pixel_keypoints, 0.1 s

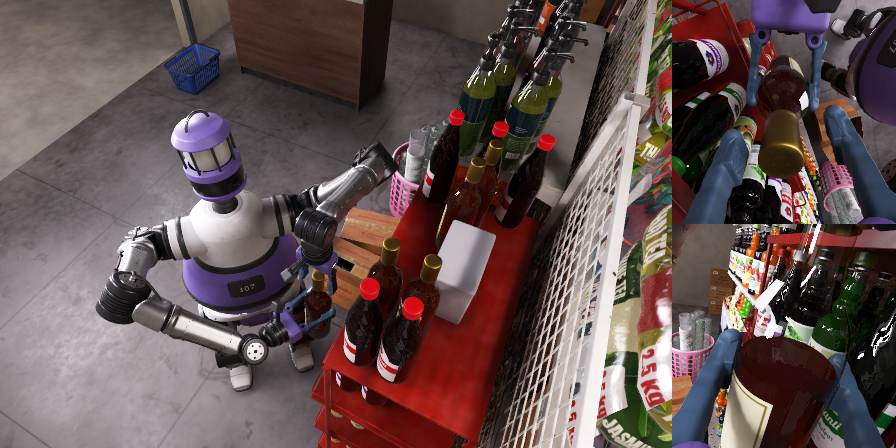R -41 208 1159, 79 -48 38, 61 63 -48, 72. L -44 136 1063, -2 61 79, -85 -43 31, 68. Camera 2326, 1 -61 -79

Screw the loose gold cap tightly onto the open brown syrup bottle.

R446653499475598497493631501 L480540500463576492498587507
